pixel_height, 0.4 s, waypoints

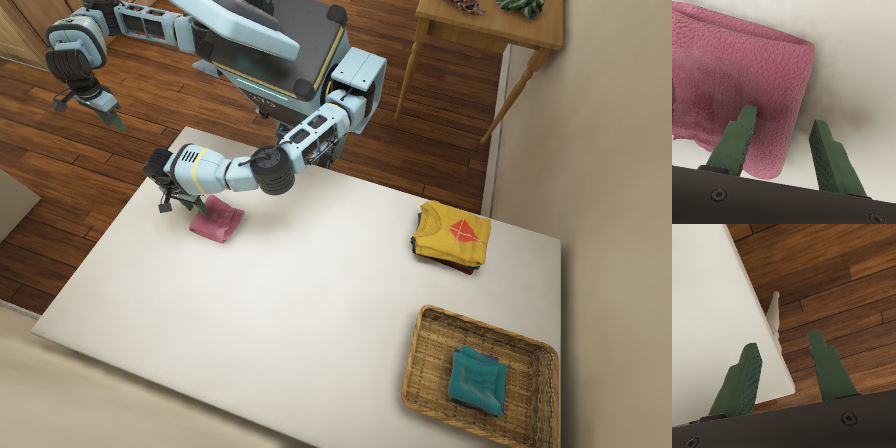R -650 783 741, 0 100 0, -91 0 43, 40. L -400 917 524, 13 99 -4, -93 13 34, 46. Base. Camera 969, 4 88 46, 100 -5 0

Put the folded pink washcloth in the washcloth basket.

L199211029
